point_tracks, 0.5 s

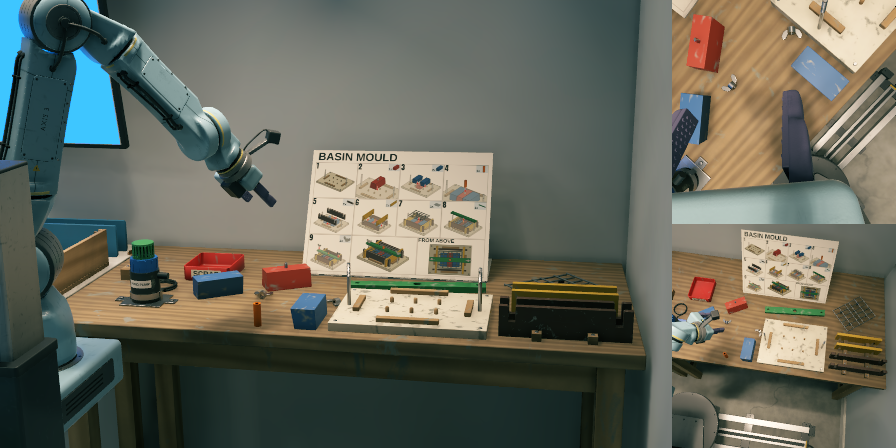R -131 -46 1840, 57 60 56, 62 13 -78, 72. Base. Camera 631, -2 -97 -24
0: (227.4, 158.7, 1.774)
1: (253.7, 196.2, 1.876)
2: (280.7, 201.6, 1.805)
base: (0.000, 0.000, 0.000)

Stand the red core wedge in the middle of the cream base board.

0: (233.6, 173.8, 1.904)
1: (267.5, 205.3, 2.000)
2: (285.1, 212.8, 1.919)
